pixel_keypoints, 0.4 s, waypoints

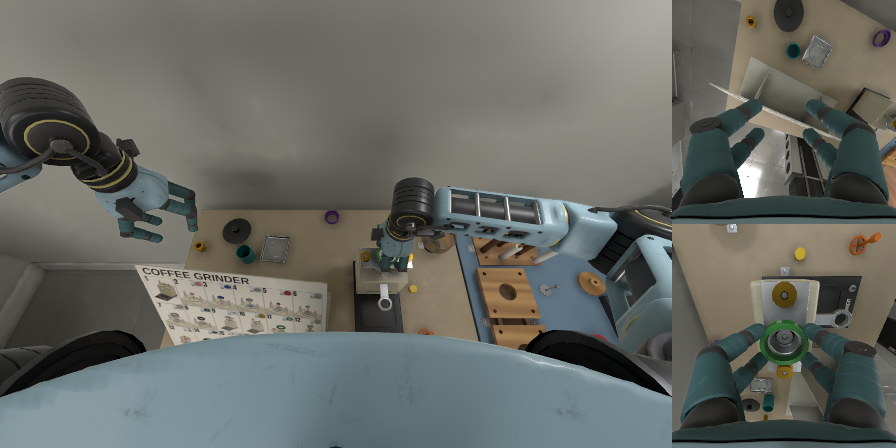R 126 71 598, 1 46 89, 0 89 -46, 37, tips 19 -26 131, 19 27 130, -19 26 130, -19 -27 131. L -297 -2 453, 0 47 88, 94 -31 16, 44, tips 19 30 131, 19 -30 131, -19 -31 131, -19 30 131. Base. Head 0 62. Camera 1525, 0 -47 -88

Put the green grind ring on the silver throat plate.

R561514522549533512551557524t500503500i501496499m501496499r501504499 L288437500357488501317506499t500500500i500500500m500500500r500501500 B500500500 E500500
